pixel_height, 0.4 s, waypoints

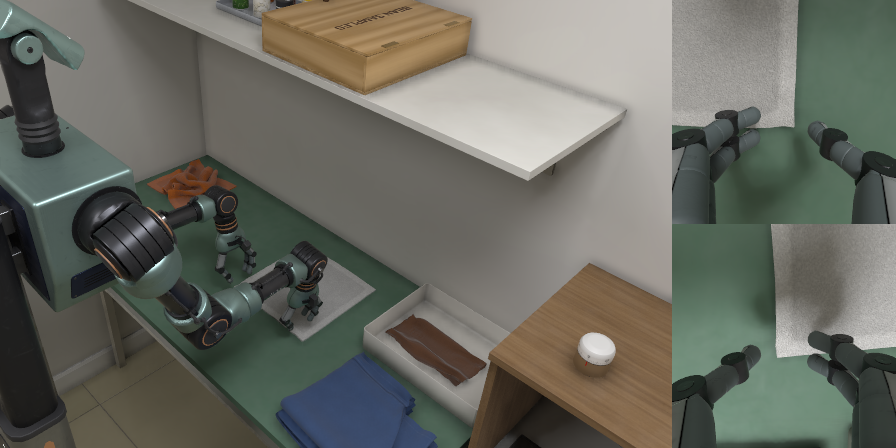R -48 1181 1225, -9 98 16, 71 -5 70, 42, tips 0 -30 145, 12 29 146, -12 29 146. L -229 1181 1407, 16 98 -9, -71 6 -71, 43, tips 0 31 145, 12 -29 146, -12 -30 146. Base. Camera 1243, 2 58 81, 100 -4 0

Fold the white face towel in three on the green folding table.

R298330020496501494501t500500500i500500500m500501500 L239284019505499504501t500500500i500500500m500500500 B500500500
